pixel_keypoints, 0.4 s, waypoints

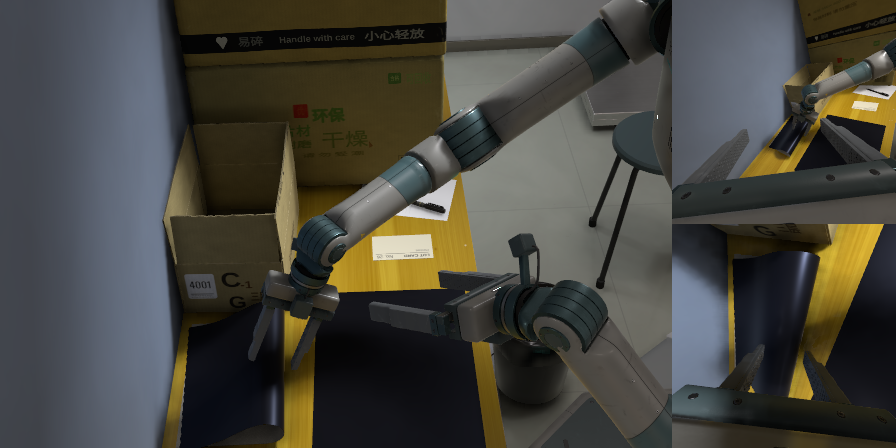R -112 242 1788, -35 83 44, 93 25 26, 70. L 108 99 1356, -66 -5 75, 73 -28 62, 128. Camera 1389, -5 -76 -64

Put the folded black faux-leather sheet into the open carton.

R458641511423712513449720508 L642620500611581500539632500
